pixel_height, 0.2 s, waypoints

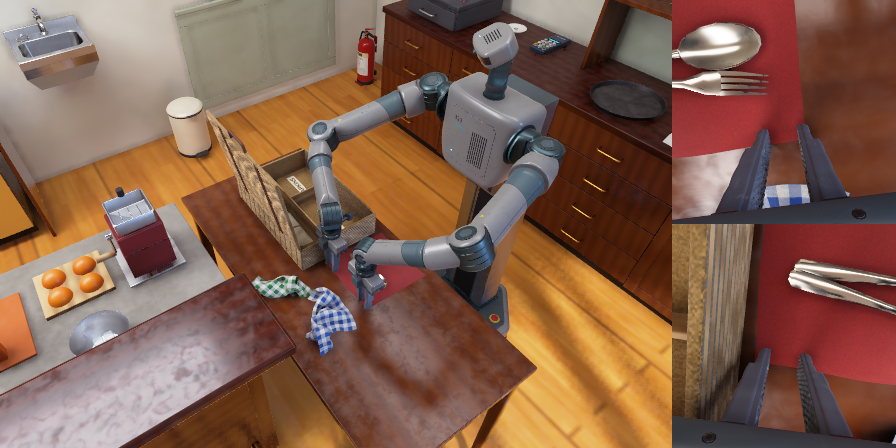R -32 1390 1152, 0 100 0, 57 0 -82, 30. L 78 1390 990, 0 100 0, 57 0 -82, 30. Base. Camera 1403, -1 71 70, 100 1 0

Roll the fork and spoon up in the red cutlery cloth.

R331265009501499499494 L363301010500500499494 B500500500
